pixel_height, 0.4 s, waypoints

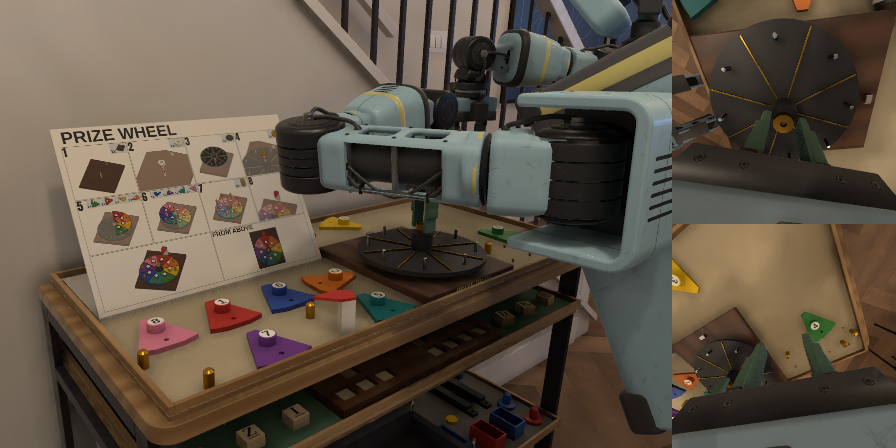R 283 218 1212, 1 100 0, 91 0 41, 50. L 170 312 1005, 0 100 0, -35 0 94, 35. Base. Camera 408, 1 30 95, 100 -2 0

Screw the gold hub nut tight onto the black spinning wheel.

R464153190 L422222096500486500478 B500500500
